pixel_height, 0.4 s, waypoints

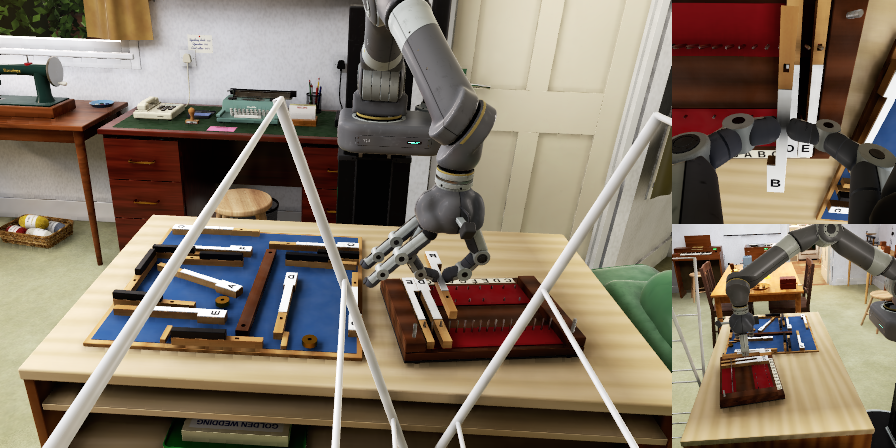R 198 476 822, -1 100 1, -100 -1 -5, 5, tips 0 -15 158, 30 126 156, 0 12 161, -30 126 155. Base. Camera 570, 1 42 91, 100 -3 0

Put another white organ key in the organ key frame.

R457290075499496499495t500506497i500500500m500490495r500499500 B500500500
